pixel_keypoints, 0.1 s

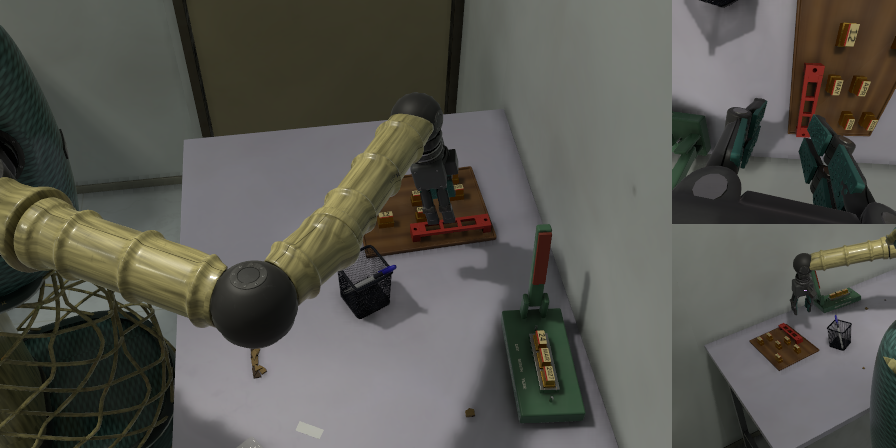R 197 -39 1604, 27 60 75, 9 -79 60, 50. Base. Camera 1340, -5 -66 -75

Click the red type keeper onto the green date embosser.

R610397535613481532608442534 B500500500
